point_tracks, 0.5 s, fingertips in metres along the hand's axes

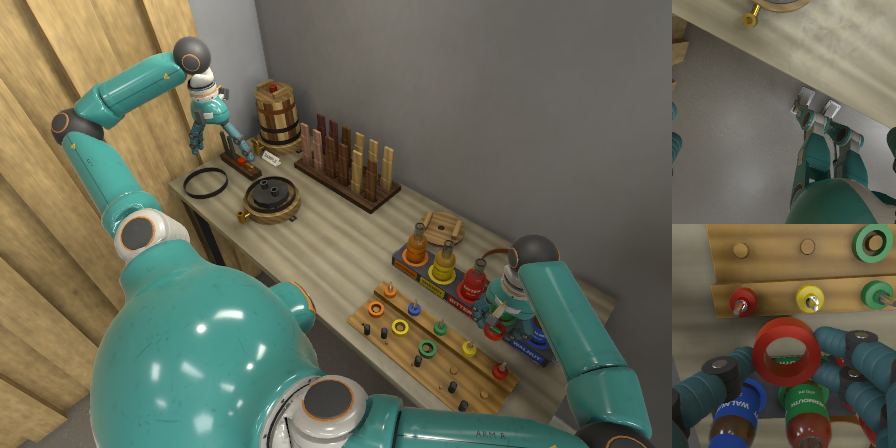R 332 213 799, 5 69 73, -71 -48 51, 32, tips 0 -24 145, 12 26 147, -12 23 146. L -279 -179 955, 5 69 72, 94 21 -26, 126, tips 0 75 145, 12 -74 147, -12 -74 147. Base. Camera 1726, -5 -69 -72
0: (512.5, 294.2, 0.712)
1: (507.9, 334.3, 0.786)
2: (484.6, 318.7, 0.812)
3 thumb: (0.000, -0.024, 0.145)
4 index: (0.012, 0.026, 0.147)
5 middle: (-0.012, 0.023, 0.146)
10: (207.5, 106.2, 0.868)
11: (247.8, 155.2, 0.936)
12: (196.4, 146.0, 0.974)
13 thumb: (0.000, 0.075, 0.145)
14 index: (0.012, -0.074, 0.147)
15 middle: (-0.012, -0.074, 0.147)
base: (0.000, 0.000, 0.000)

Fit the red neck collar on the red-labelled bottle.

0: (505.2, 231.1, 0.767)
1: (497.9, 272.1, 0.845)
2: (482.4, 262.9, 0.864)
3 thumb: (0.000, -0.012, 0.141)
4 index: (0.012, 0.015, 0.144)
5 middle: (-0.012, 0.015, 0.144)
10: (207.4, 106.1, 0.868)
11: (247.7, 155.0, 0.935)
12: (196.3, 145.9, 0.974)
